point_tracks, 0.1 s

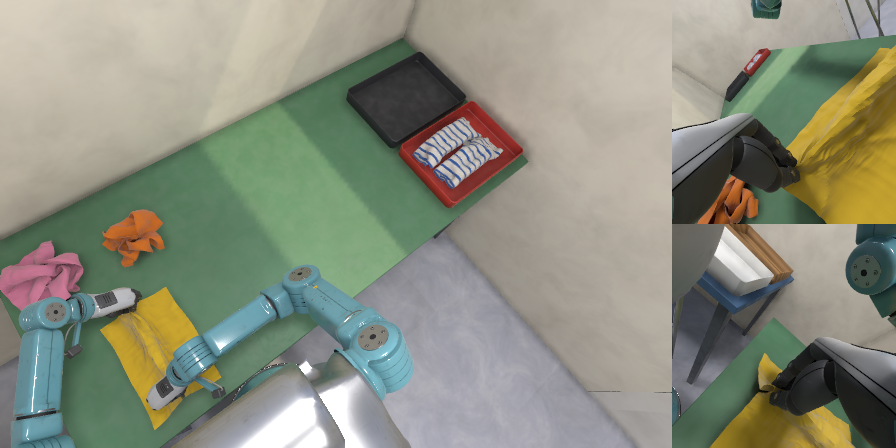R -395 416 935, -13 39 91, -82 48 -32, 0, tips 14 35 125, 21 49 125, 5 51 125. L -537 218 1000, -15 35 93, -82 48 -31, 0, tips 15 -33 125, 21 -47 125, 5 -49 125. Base. Camera 1939, 13 -39 -91
0: (159.7, 393.5, 0.826)
1: (177.8, 390.0, 0.938)
2: (170.0, 395.1, 0.932)
3: (0.014, 0.035, 0.125)
4: (0.021, 0.049, 0.125)
5: (0.005, 0.051, 0.125)
10: (112.2, 298.9, 0.889)
11: (126.4, 308.4, 0.997)
12: (134.0, 304.2, 1.003)
13: (0.015, -0.033, 0.125)
14: (0.021, -0.047, 0.125)
15: (0.005, -0.049, 0.125)
base: (0.000, 0.000, 0.000)

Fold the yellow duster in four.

0: (155.8, 391.7, 0.810)
1: (174.7, 388.3, 0.923)
2: (166.6, 393.7, 0.916)
3: (0.016, 0.047, 0.121)
4: (0.020, 0.044, 0.123)
5: (0.004, 0.048, 0.124)
10: (106.8, 297.8, 0.872)
11: (120.8, 306.5, 0.980)
12: (128.4, 302.2, 0.986)
13: (0.016, -0.046, 0.122)
14: (0.020, -0.041, 0.122)
15: (0.004, -0.046, 0.124)
